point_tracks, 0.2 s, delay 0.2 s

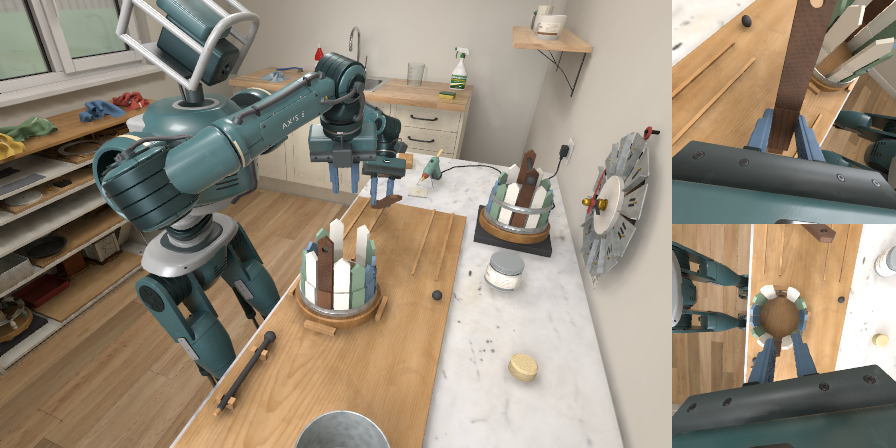R 17 -72 714, 5 68 73, 100 -1 -6, 24. L 121 -60 1035, -10 99 -9, -98 -11 -14, 30. Base. Camera 1501, 2 -85 -53
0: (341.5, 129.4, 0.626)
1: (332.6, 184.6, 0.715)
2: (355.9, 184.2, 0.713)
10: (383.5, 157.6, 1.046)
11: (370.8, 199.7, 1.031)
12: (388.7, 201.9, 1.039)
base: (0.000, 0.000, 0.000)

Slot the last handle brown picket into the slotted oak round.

0: (350.7, 131.7, 0.632)
1: (347.4, 172.6, 0.742)
2: (363.5, 184.2, 0.722)
10: (391.5, 169.2, 0.979)
11: (372.6, 210.8, 0.953)
12: (388.8, 213.9, 0.942)
